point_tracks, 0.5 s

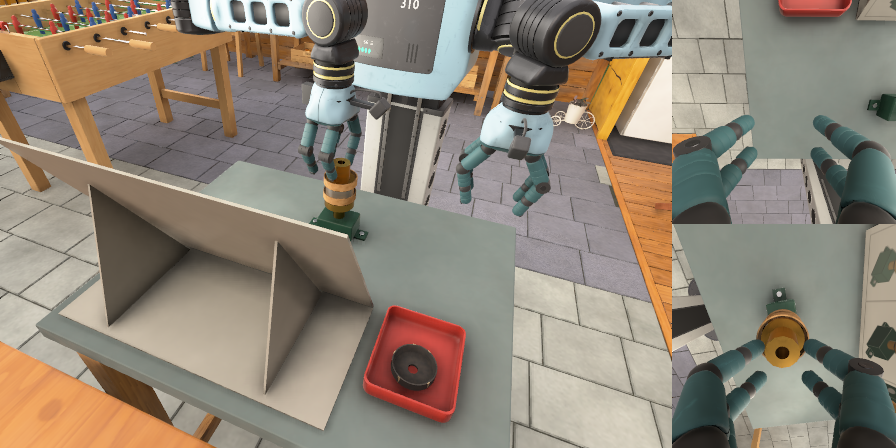R -8 -104 632, -3 77 63, -51 53 -68, 37, tips 19 -26 131, 19 27 131, -19 27 131, -19 -26 131. L 232 -43 551, -3 78 62, -93 -26 27, 56, tips 19 36 131, 19 -37 131, -19 -36 131, -19 37 131. Base. Camera 458, 3 -78 -63
0: (332.4, 90.4, 0.556)
1: (339.0, 154.3, 0.652)
2: (321.4, 168.6, 0.613)
3: (0.019, -0.026, 0.131)
4: (0.019, 0.027, 0.131)
5: (-0.019, 0.027, 0.131)
6: (-0.019, -0.026, 0.131)
10: (520.4, 115.2, 0.476)
11: (465.9, 187.5, 0.561)
12: (520.0, 199.7, 0.540)
13: (0.019, 0.036, 0.131)
14: (0.019, -0.037, 0.131)
15: (-0.019, -0.036, 0.131)
16: (-0.019, 0.037, 0.131)
base: (0.000, 0.000, 0.000)

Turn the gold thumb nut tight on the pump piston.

0: (333.5, 95.5, 0.540)
1: (322.7, 161.9, 0.630)
2: (340.4, 173.7, 0.602)
3: (0.019, -0.021, 0.131)
4: (0.019, 0.022, 0.131)
5: (-0.019, 0.022, 0.131)
6: (-0.019, -0.021, 0.131)
10: (520.3, 115.1, 0.476)
11: (465.9, 187.5, 0.561)
12: (520.2, 199.6, 0.540)
15: (-0.019, -0.037, 0.131)
